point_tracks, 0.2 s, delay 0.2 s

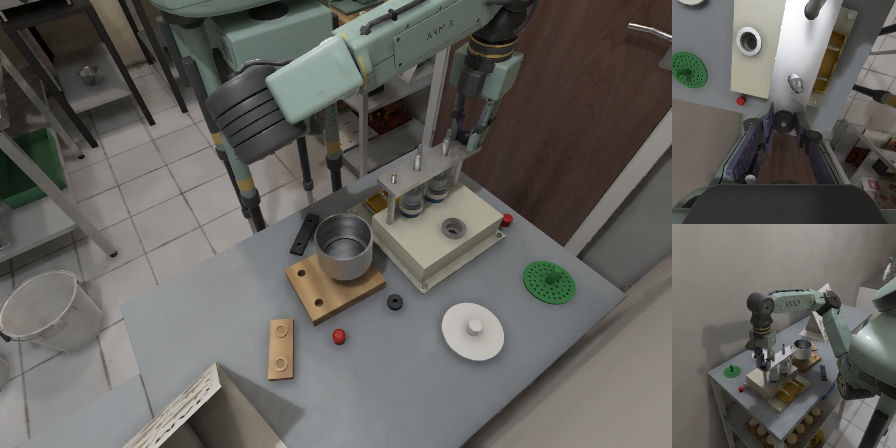R 232 -160 643, 6 62 78, -73 -51 46, 26. Base. Camera 609, -6 -62 -78
0: (483.4, 68.8, 0.549)
1: (477.4, 138.2, 0.633)
2: (454.4, 128.0, 0.654)
base: (0.000, 0.000, 0.000)

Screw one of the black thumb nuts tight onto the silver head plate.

0: (483.0, 68.7, 0.550)
1: (479.5, 130.9, 0.645)
2: (450.9, 135.3, 0.642)
